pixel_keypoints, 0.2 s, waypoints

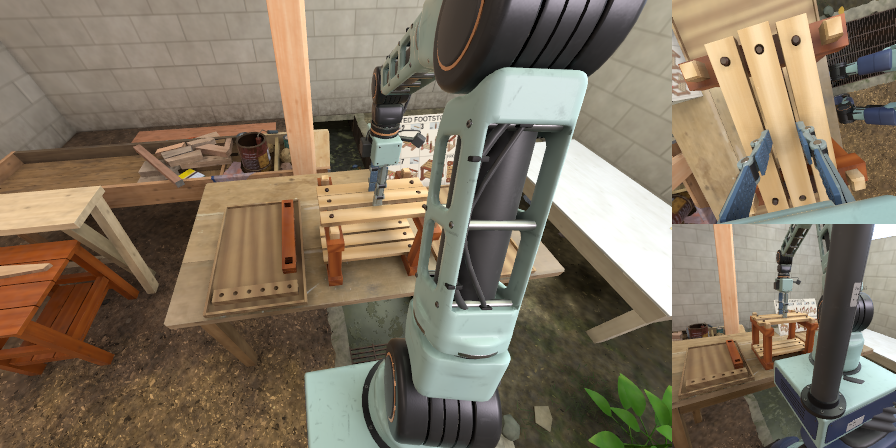R 110 -88 708, 1 66 75, 14 74 -66, 43. Base. Camera 1457, 0 -66 -75

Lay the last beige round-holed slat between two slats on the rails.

R543396501535440505541465496
